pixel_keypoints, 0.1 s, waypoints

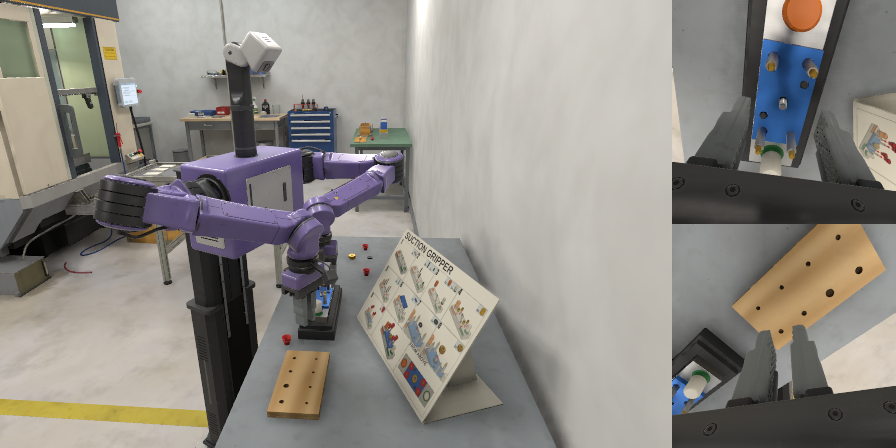R -69 211 981, 2 94 34, -59 28 -76, 18. L -43 167 1247, 2 94 34, 99 2 -11, 59. Base. Camera 689, -2 -94 -34

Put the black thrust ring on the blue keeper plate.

R467564501474631501463641501 L505509529515566530495565528 B500500501
